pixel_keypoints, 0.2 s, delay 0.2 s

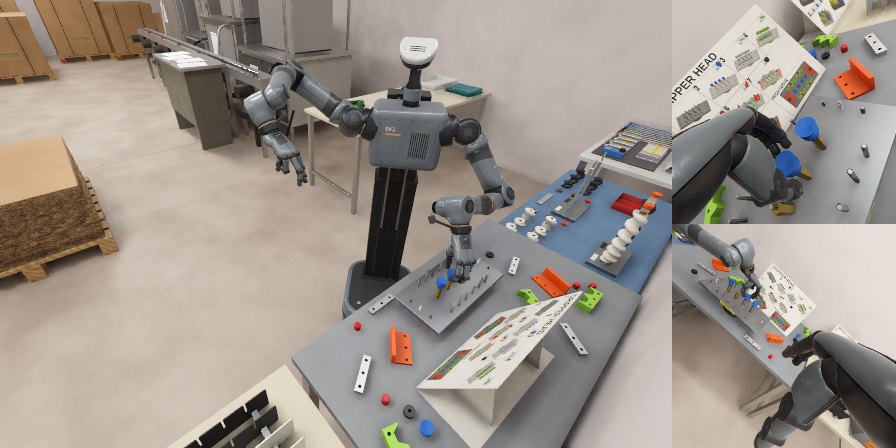R -149 -161 1013, -2 80 60, 72 43 -54, 96, tips 17 -13 122, 29 106 123, 6 107 125, -13 40 67. L 389 161 1048, -5 77 64, -16 -64 75, 45, tips 17 -16 124, 26 -77 125, 6 -77 125, -13 -40 64. Base. Camera 898, 2 -79 -61

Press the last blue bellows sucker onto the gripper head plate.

R451371500t500500500i500500500m500500500r500500500 L630522486615554484622571491t500499500i500499500m500500500r500500503 B500500500
